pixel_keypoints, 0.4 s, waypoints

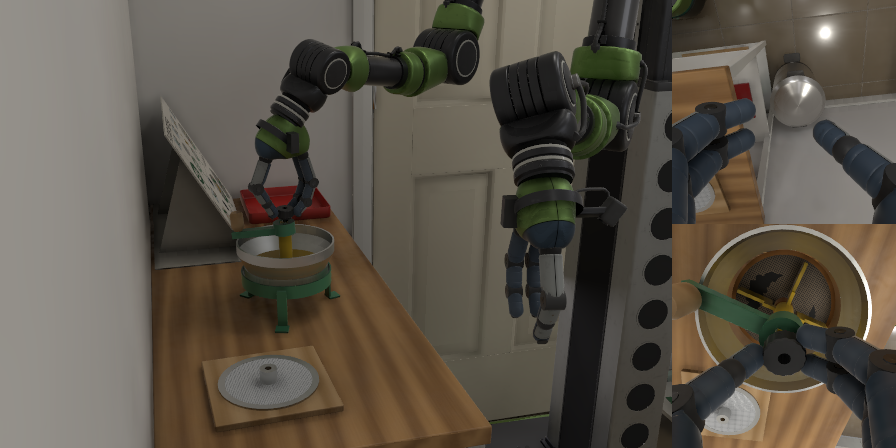R -85 -28 1231, 1 94 34, 86 -18 47, 21, tips 0 -21 145, 12 17 146, -12 18 146. L 211 97 794, 1 94 34, 3 34 -94, 39, tips 0 29 146, 12 -28 147, -12 -27 147. Base. Camera 569, -1 -94 -34

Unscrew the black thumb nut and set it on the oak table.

R446367500434474508463473492t500497500i500504500m500504500 L706476499705655497688615502t500500500i500500500m500500500 B500500500
